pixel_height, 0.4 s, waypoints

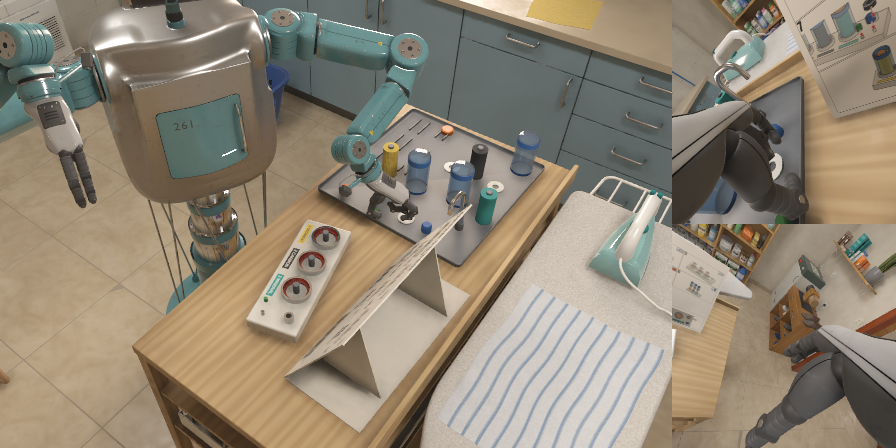R -430 699 792, 0 100 0, 43 0 -90, 96, tips 15 -12 123, 21 106 124, 4 106 125. L 129 1096 1079, 0 100 0, -99 0 15, 28, tips 16 -17 107, 16 -77 108, 6 -43 75. Base. Camera 1142, 0 72 70, 100 0 0

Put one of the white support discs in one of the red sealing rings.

R081175443 L406212028501469500501t500500500i500501500m500500500 B500500500
